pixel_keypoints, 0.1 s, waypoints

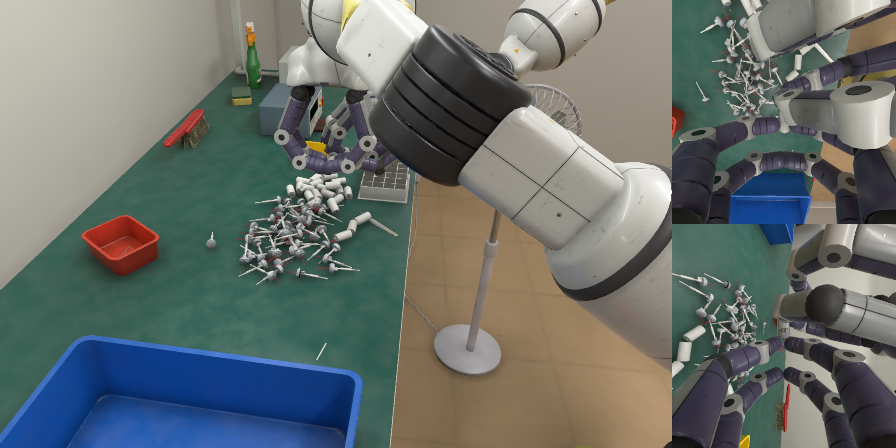R -1 -157 1068, -92 39 2, -34 -77 -53, 2, tips 29 -14 232, 29 13 231, -29 11 234, -29 -14 234. L -16 -98 982, -4 93 37, 99 9 -14, 12, tips 30 19 211, 29 -18 211, -29 -10 209, -29 9 209. Camera 663, 0 -83 -56

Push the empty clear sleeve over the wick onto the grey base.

R553349499501395503496372496t501489501i500511501m500514500r500489500 L492322501496420501485419500t500483489i501525484m500522486r500478486
